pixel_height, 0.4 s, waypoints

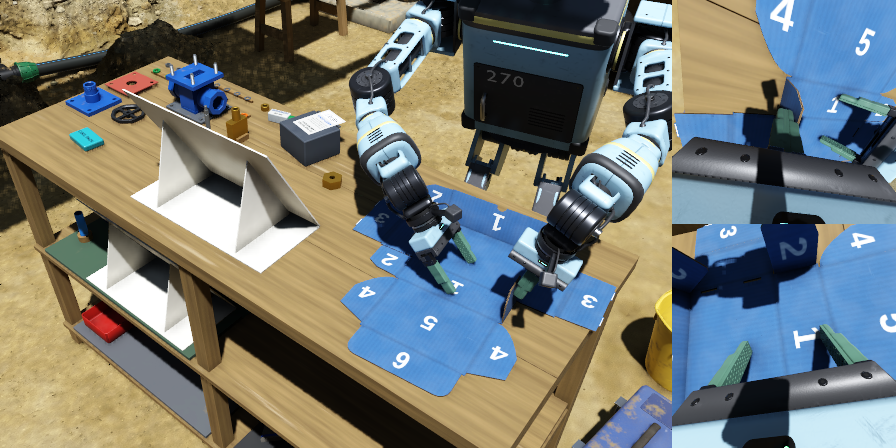R 256 906 962, 56 76 -34, -52 0 -85, 96. L 352 862 865, -22 96 15, -80 -26 53, 0. Base. Camera 924, 0 63 78, 100 -1 0

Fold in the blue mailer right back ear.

R458275004502499501501 L497289041499500499500 B500500500
